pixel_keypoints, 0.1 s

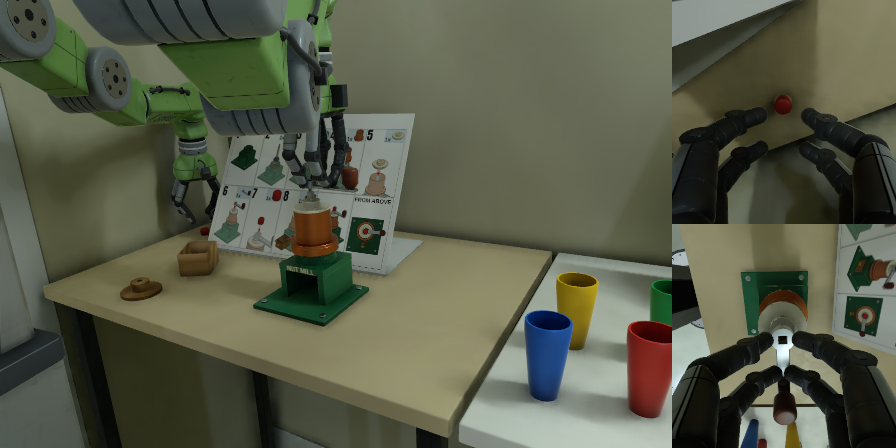R -25 -71 771, 6 95 30, 53 -28 80, 16, tips 18 -17 146, 18 15 146, -18 7 147, -18 -10 146. L -316 -24 1188, -1 90 43, -87 20 -44, 30, tips 18 23 147, 18 -23 146, -18 -23 147, -18 23 147. Base. Camera 1160, -6 -95 -30

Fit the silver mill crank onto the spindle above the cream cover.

R477313503479437510486432495t500512495i500483493m500482491r500517492 L359410500355486501374480499t500500500i500500500m500500500r500500500 B500500500
